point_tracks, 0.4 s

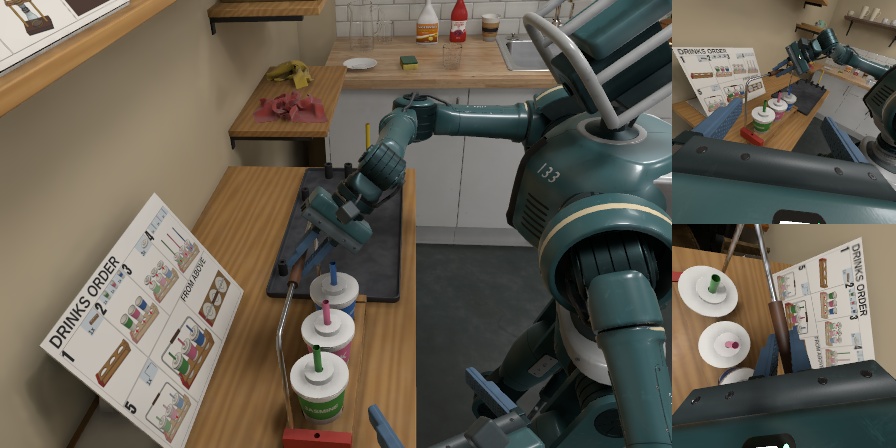R -60 66 902, -64 74 20, -77 -58 -29, 17. L 99 190 595, -37 -37 85, 92 -26 29, 110. Base. Camera 827, -5 -82 -57
0: (344.9, 208.2, 0.877)
1: (307.0, 269.0, 0.907)
2: (289.4, 256.5, 0.897)
10: (494.6, 484.6, 0.492)
11: (477.4, 378.3, 0.613)
12: (372.4, 420.0, 0.576)
base: (0.000, 0.000, 0.000)

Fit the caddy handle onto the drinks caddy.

0: (360.4, 210.7, 0.874)
1: (318.0, 268.9, 0.901)
2: (308.5, 262.2, 0.896)
10: (494.7, 484.1, 0.492)
11: (477.5, 378.0, 0.613)
12: (372.5, 419.6, 0.576)
